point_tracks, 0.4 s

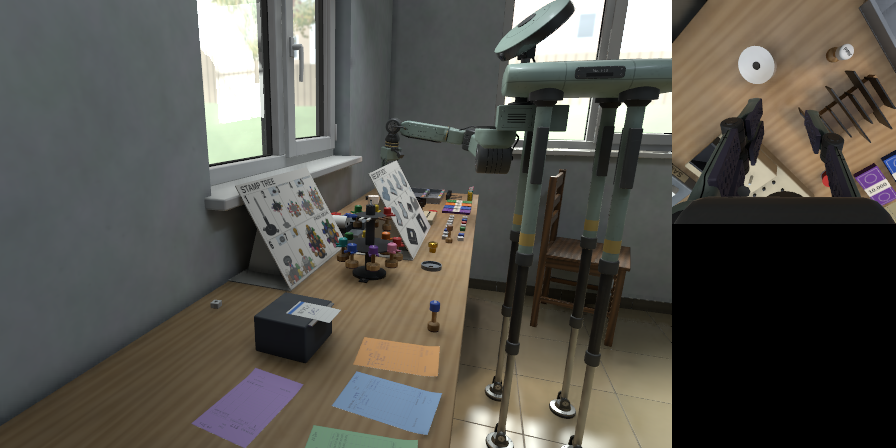R 249 -219 1974, -7 94 34, 87 -12 49, 45. Base. Camera 436, 0 -97 -25
0: (389.9, 152.1, 1.933)
1: (381.6, 177.6, 1.959)
2: (392.5, 176.7, 1.990)
base: (0.000, 0.000, 0.000)

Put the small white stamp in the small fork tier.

0: (394.4, 154.9, 2.022)
1: (386.0, 179.2, 2.048)
2: (396.6, 178.2, 2.083)
